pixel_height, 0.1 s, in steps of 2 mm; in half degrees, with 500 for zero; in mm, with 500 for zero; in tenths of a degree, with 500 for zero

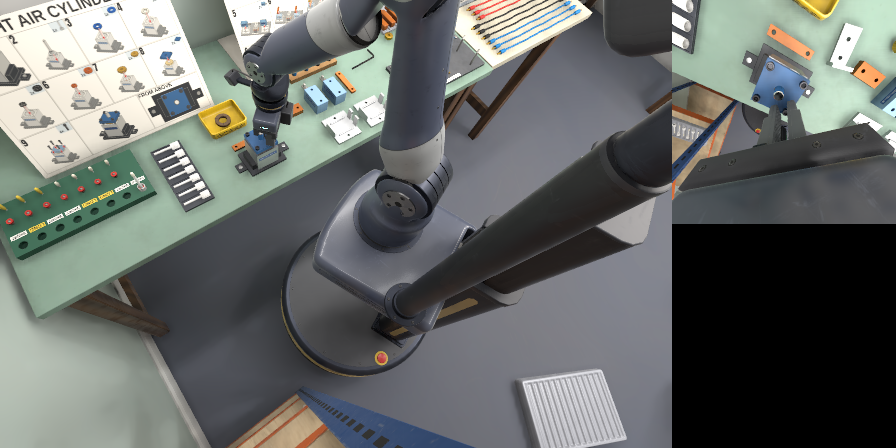R -54 711 512, -1 100 0, 16 0 99, 12. Base. Camera 1608, 12 91 39, 99 -13 0

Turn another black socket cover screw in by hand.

R278137449500500500499 B500500500
